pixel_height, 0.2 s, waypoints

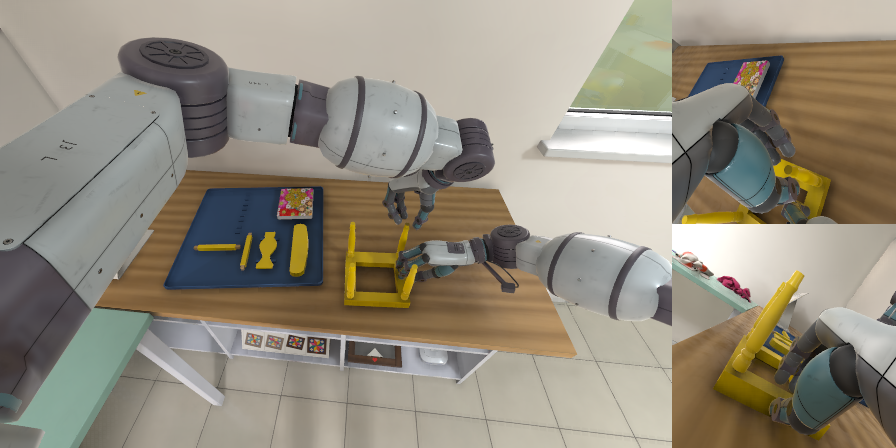R 198 640 427, -55 83 5, -83 -56 8, 18, tips 21 39 153, 30 77 154, 6 77 154. L 184 498 498, 11 99 -11, 69 -16 -70, 26, tips 21 -35 153, 34 -81 154, 9 -82 155. Base. Head 6 46. Camera 684, 0 72 69, 100 0 0

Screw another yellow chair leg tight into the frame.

R407275037500498500501t500500500i500500500m500499500 L407221173500500501499t500500500i500501501m500500500
